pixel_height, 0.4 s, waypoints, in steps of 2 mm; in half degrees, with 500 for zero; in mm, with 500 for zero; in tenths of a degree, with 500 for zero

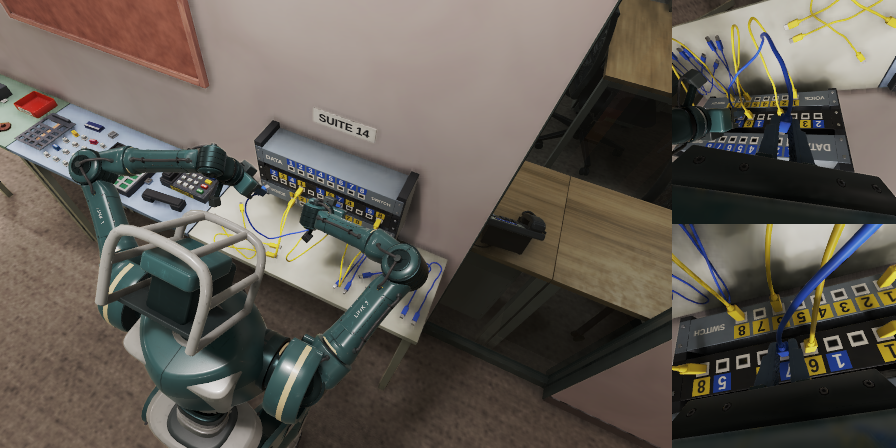R 39 953 747, 32 69 65, -90 0 44, 14. L -182 841 722, 40 85 33, -65 0 76, 14. Base. Camera 1929, 3 81 59, 100 -4 0

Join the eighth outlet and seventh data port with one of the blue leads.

R336207487499499499486 L259189544500500500486 B500500500
